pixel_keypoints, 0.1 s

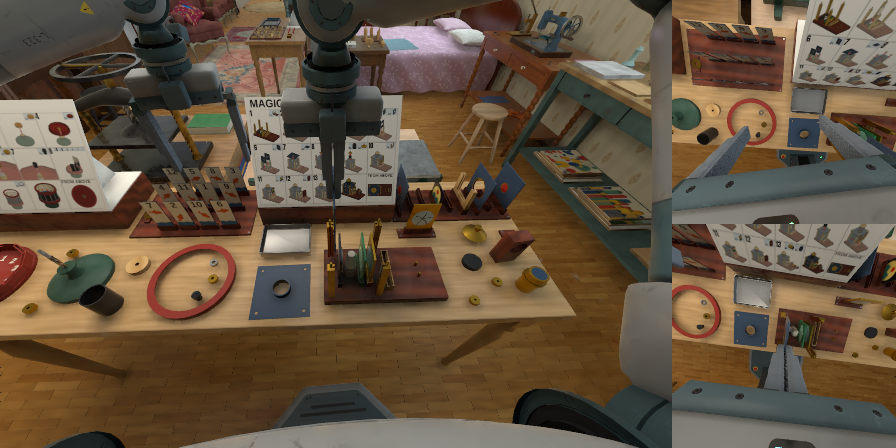R -4 -62 439, 1 64 77, 100 -3 2, 2. L -258 -135 507, 0 65 76, 97 -20 16, 128. Base. Camera 608, 0 -65 -76

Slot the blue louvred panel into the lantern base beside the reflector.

R490368519487458515497457515 L350314501 B500500500
